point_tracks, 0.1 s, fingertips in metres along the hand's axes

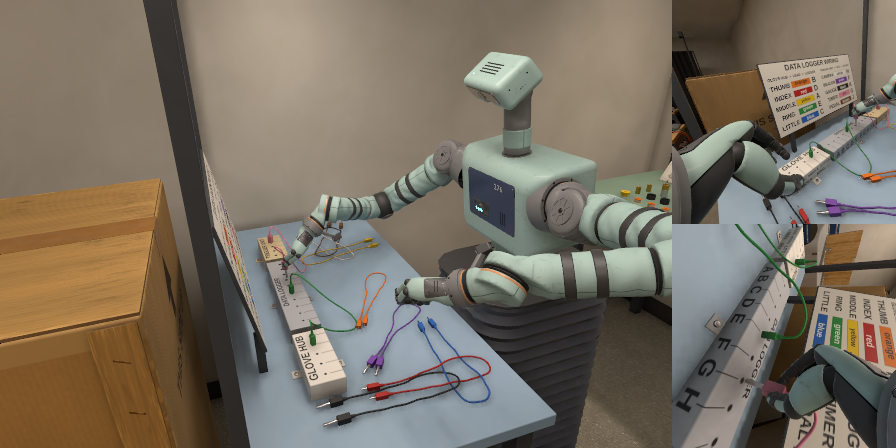R -145 113 1289, -63 62 47, -25 41 -88, 3, tips 14 27 104, 14 49 105, 6 37 53. L 141 145 843, -16 47 87, 99 13 11, 14, tips 13 -20 104, 13 -58 105, 5 -36 62. Base. Camera 1535, -5 -91 -40
0: (309.6, 237.0, 1.233)
1: (286.3, 260.2, 1.299)
2: (283.4, 264.1, 1.279)
3 thumb: (0.014, 0.027, 0.104)
4 index: (0.014, 0.049, 0.105)
5 middle: (0.006, 0.037, 0.053)
10: (431.3, 276.3, 0.739)
11: (418.2, 300.7, 0.845)
12: (400.7, 298.7, 0.841)
13 thumb: (0.013, -0.020, 0.104)
14 index: (0.013, -0.058, 0.105)
15 middle: (0.005, -0.036, 0.062)
base: (0.000, 0.000, 0.000)

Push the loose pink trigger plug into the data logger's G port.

0: (310.5, 239.7, 1.235)
1: (286.0, 262.0, 1.300)
2: (283.6, 265.4, 1.283)
3 thumb: (0.016, 0.048, 0.095)
4 index: (0.017, 0.029, 0.095)
5 middle: (0.006, 0.037, 0.052)
10: (431.3, 276.3, 0.739)
11: (418.3, 300.8, 0.845)
12: (400.7, 298.8, 0.841)
